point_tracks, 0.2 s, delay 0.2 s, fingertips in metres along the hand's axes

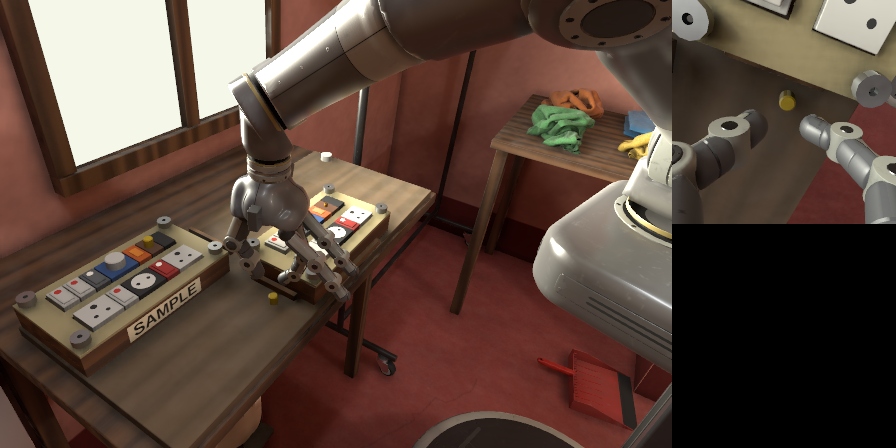R -104 74 725, -7 82 56, 97 19 -16, 23, tips 0 -24 176, 30 125 157, 0 22 178, -30 124 157. Camera 566, 7 -82 -57
0: (269.0, 206.4, 0.657)
1: (257.2, 266.6, 0.728)
2: (282.8, 272.2, 0.721)
3 thumb: (0.000, -0.024, 0.176)
4 index: (0.030, 0.125, 0.157)
5 middle: (0.000, 0.022, 0.178)
6 ring: (-0.030, 0.124, 0.157)

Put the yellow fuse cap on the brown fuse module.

0: (270.7, 214.5, 0.665)
1: (258.7, 273.3, 0.736)
2: (284.4, 279.0, 0.729)
3 thumb: (0.000, -0.025, 0.176)
4 index: (0.030, 0.124, 0.158)
5 middle: (0.000, 0.023, 0.178)
6 ring: (-0.030, 0.124, 0.156)
